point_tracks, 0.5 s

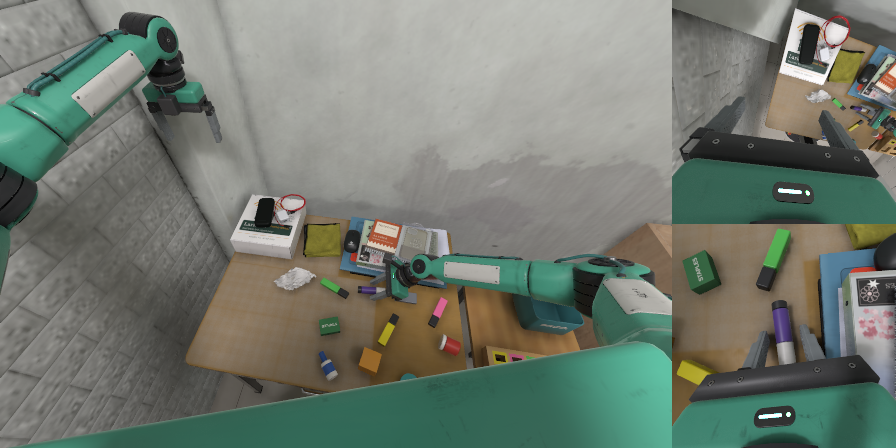R 126 216 908, -62 46 64, 8 -77 63, 46. L -349 -217 675, -1 63 78, 100 5 -3, 110. Base. Head -8 50. Camera 858, 0 -63 -77
0: (401.6, 276.4, 0.832)
1: (373.5, 298.0, 0.887)
2: (373.3, 279.6, 0.929)
10: (170.4, 84.5, 0.582)
11: (218.7, 135.7, 0.673)
12: (166.5, 133.4, 0.677)
base: (0.000, 0.000, 0.000)
head: (-0.146, 0.880)

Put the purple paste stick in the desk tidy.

0: (401.4, 276.4, 0.832)
1: (373.2, 293.4, 0.897)
2: (373.1, 283.9, 0.919)
10: (170.4, 84.4, 0.582)
11: (218.7, 135.6, 0.673)
12: (166.5, 133.3, 0.677)
